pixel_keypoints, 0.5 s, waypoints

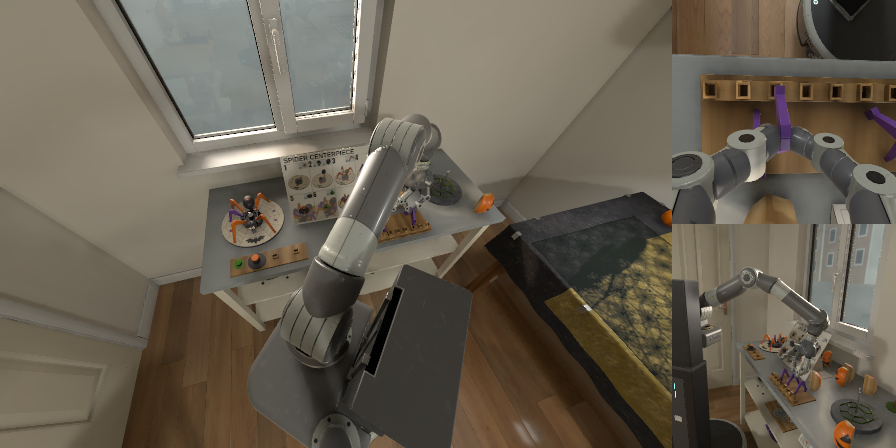R 320 -68 947, 1 84 55, -97 14 -19, 1, tips 0 -13 175, 30 126 156, 0 11 178, -30 126 156. Base. Head -63 53. Camera 829, 0 -60 -80

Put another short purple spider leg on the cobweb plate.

R557403404553446424551446429t500523488i500500500m500463477r500500500 B500500500 E500500
